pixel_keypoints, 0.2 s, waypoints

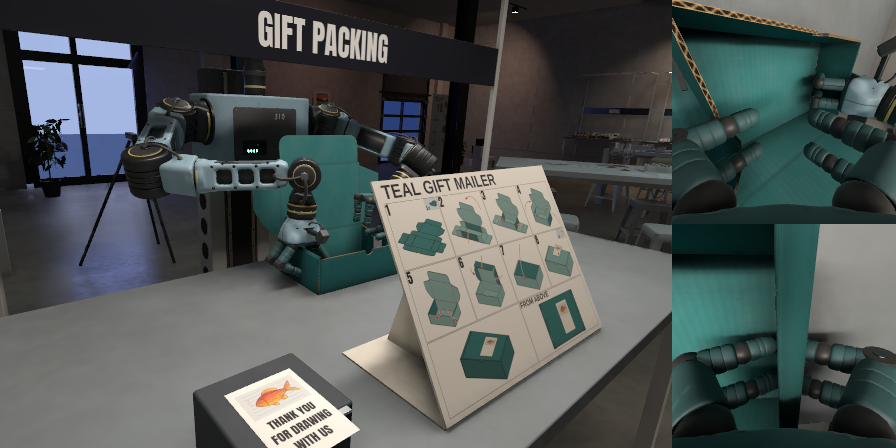R -82 115 881, -9 97 22, -79 7 -60, 8, tips 19 -13 106, 19 11 103, -19 9 104, -19 -10 105. L 65 19 964, -61 77 -20, -52 -58 -63, 39, tips 19 27 112, 19 -28 112, -19 -28 112, -19 27 111. Base. Camera 349, 3 -97 -26

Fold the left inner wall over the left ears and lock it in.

R464508505467588506454592502t500499500i500501502m500498500r500503499 L558454501522503503533521498t500499500i500495499m500494501r500500500 B500500500
